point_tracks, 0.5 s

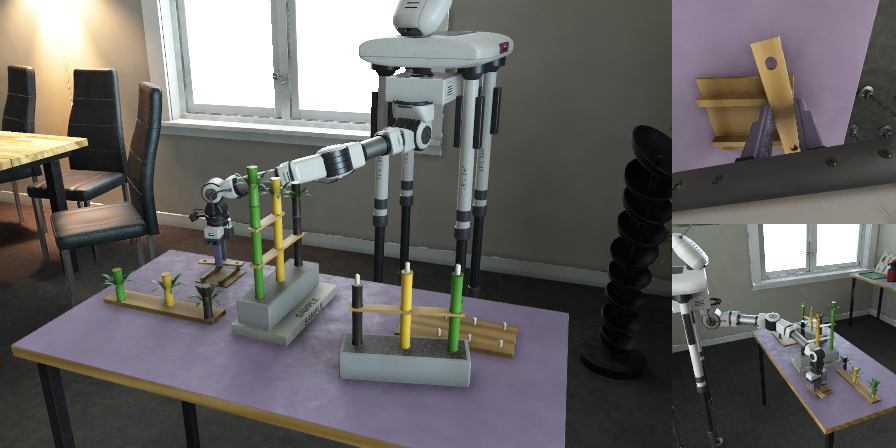R -355 112 1792, 1 94 35, 17 -35 92, 24. Base. Camera 761, -1 -94 -35
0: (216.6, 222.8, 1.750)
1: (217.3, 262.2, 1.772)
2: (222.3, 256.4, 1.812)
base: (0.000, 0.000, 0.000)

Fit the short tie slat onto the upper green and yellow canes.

0: (231.7, 198.3, 1.732)
1: (233.5, 237.0, 1.765)
2: (235.6, 234.6, 1.783)
